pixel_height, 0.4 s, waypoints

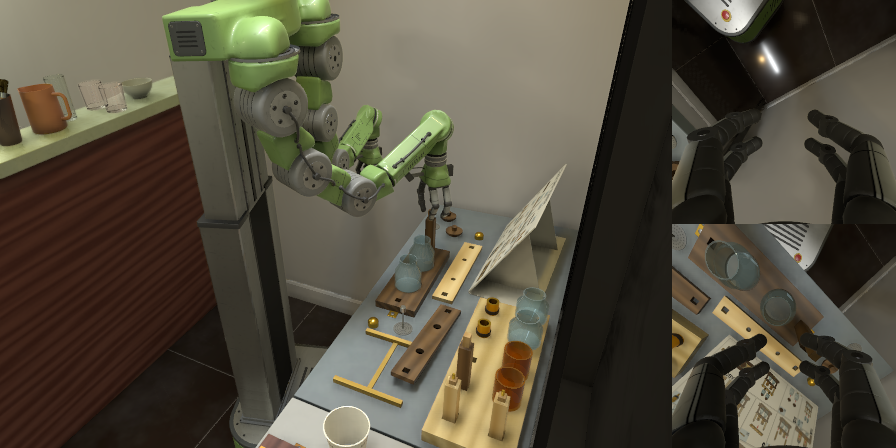R 238 715 1252, 0 100 -1, -27 1 96, 36, tips 19 -26 146, 18 26 147, -18 26 147, -18 -26 147. L 79 817 1653, 0 100 0, -52 0 85, 51, tips 19 34 146, 18 -34 146, -18 -34 146, -18 33 146. Base. Camera 878, -3 51 86, 100 6 0

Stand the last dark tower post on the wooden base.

R440234171500499500499t500500500i500500500m500500500r500500500 L370183061500500500501t500500500i500500500m500500500r500500500 B500500500
